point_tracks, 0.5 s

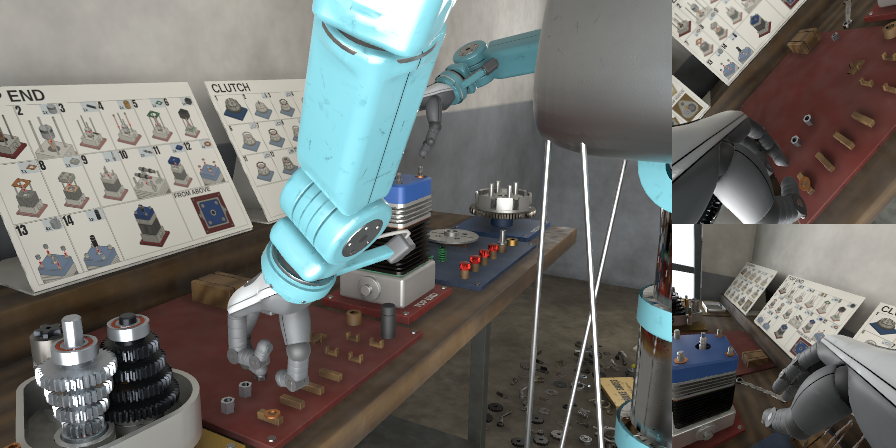R 135 -132 1097, -13 95 -27, -98 -16 -9, 21, tips 15 29 125, 21 65 125, 4 65 125. L -65 159 621, 2 97 24, 75 14 -65, 8, tips 18 -31 107, 18 -64 108, 7 -43 74. Base. Camera 340, -1 -97 -23
0: (418.4, 85.8, 1.130)
1: (423.6, 149.2, 1.099)
2: (400.8, 145.2, 1.095)
3: (0.015, 0.029, 0.125)
4: (0.021, 0.065, 0.125)
5: (0.004, 0.065, 0.125)
10: (263.9, 267.6, 0.593)
11: (278.9, 388.0, 0.612)
12: (259.6, 379.2, 0.630)
13: (0.018, -0.031, 0.107)
14: (0.018, -0.064, 0.108)
15: (0.007, -0.043, 0.074)
base: (0.000, 0.000, 0.000)

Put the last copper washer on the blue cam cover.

0: (418.3, 85.8, 1.130)
1: (423.4, 149.2, 1.099)
2: (400.8, 145.3, 1.095)
3: (0.016, 0.029, 0.124)
10: (263.7, 289.7, 0.598)
11: (278.4, 408.5, 0.617)
12: (259.2, 399.1, 0.635)
13: (0.018, -0.030, 0.107)
